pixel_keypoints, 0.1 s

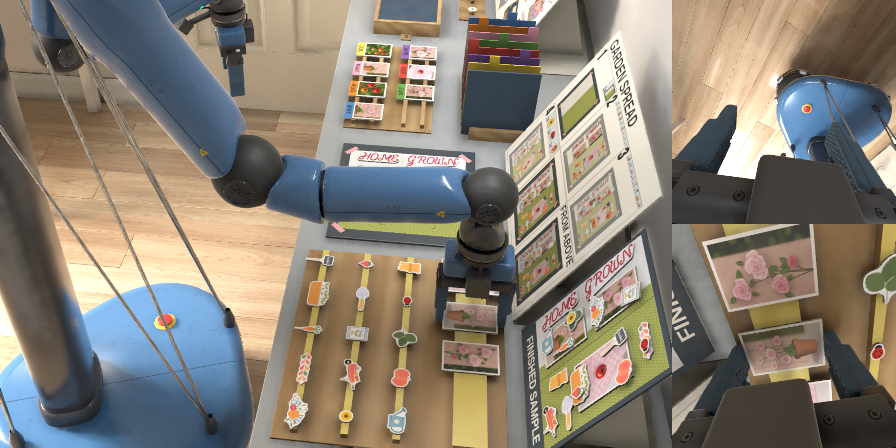R 198 130 1245, 0 75 67, -99 -8 9, 79. L -205 -296 1695, 0 74 67, 23 65 -72, 94. Base. Camera 953, 0 -74 -67

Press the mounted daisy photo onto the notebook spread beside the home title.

R643543500664635500602627500 L392197500 B500500500
